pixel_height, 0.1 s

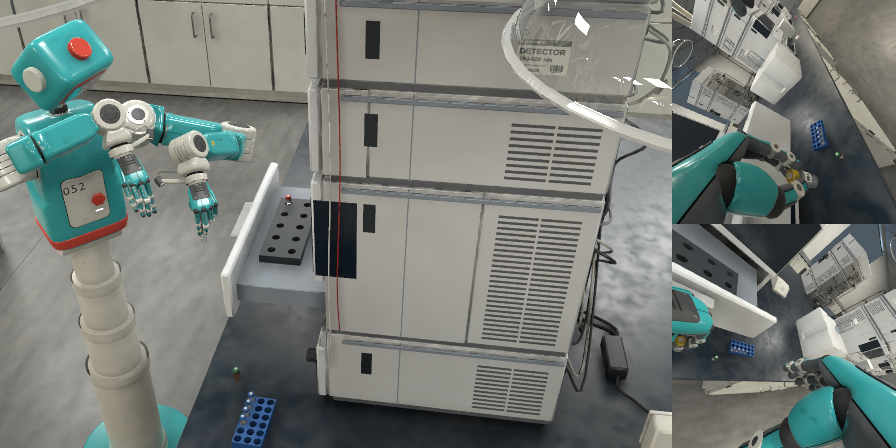R -365 763 1152, 0 100 0, 59 0 -81, 63, tips 10 -8 81, 14 69 82, 3 70 83, -8 70 80, -19 69 68. L -274 865 1202, 6 99 -13, -35 14 93, 6, tips 11 -21 82, 16 -35 83, 4 -37 83, -7 -27 40, -14 -27 36. Camera 1147, -1 58 82, 100 1 0

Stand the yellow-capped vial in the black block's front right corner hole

R142200384500500500500 L211205330500502501494t501493498i499502499m500504498r500500500l500500500
